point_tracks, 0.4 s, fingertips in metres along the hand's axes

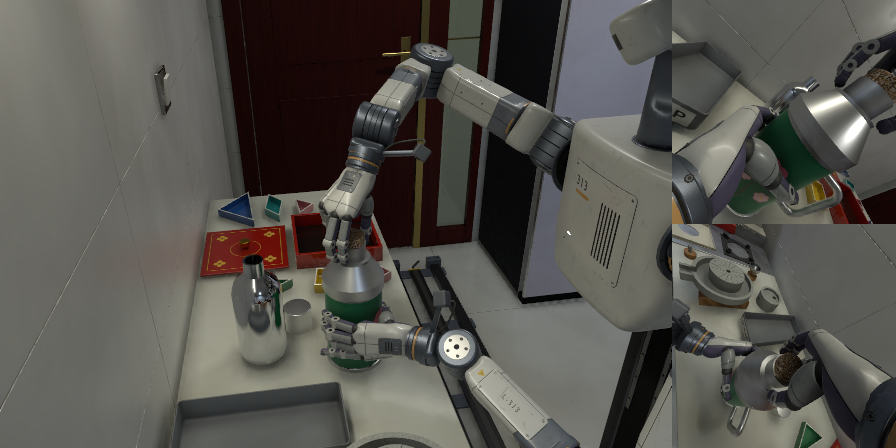R 30 42 977, 4 88 48, -58 41 -70, 60, tips 15 9 124, 24 85 125, 6 85 126, -10 41 59, -22 40 54. L 31 161 1034, -41 -34 84, 91 -23 35, 96, tips 2 16 119, 21 -100 123, 4 -100 125, -14 -99 120, -31 -125 83. Base. Camera 750, -4 -88 -48
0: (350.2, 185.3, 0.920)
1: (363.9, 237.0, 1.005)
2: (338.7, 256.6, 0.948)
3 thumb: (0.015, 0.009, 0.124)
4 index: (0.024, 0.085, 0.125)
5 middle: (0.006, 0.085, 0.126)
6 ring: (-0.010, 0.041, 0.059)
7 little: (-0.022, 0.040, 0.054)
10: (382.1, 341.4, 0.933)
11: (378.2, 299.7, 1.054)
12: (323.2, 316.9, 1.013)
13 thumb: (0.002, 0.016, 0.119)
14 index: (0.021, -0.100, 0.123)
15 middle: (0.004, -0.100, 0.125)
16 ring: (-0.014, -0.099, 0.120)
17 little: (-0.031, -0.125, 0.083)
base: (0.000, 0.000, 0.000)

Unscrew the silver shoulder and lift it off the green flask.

0: (349.6, 186.0, 0.920)
1: (368.7, 240.1, 0.996)
2: (333.3, 253.9, 0.959)
3 thumb: (0.015, 0.010, 0.124)
4 index: (0.023, 0.083, 0.125)
5 middle: (0.006, 0.084, 0.125)
6 ring: (-0.010, 0.040, 0.065)
7 little: (-0.022, 0.039, 0.058)
10: (381.7, 341.6, 0.933)
11: (375.6, 300.3, 1.053)
12: (325.3, 316.4, 1.015)
13 thumb: (0.000, -0.010, 0.123)
14 index: (0.020, -0.076, 0.124)
15 middle: (0.004, -0.088, 0.125)
16 ring: (-0.013, -0.077, 0.120)
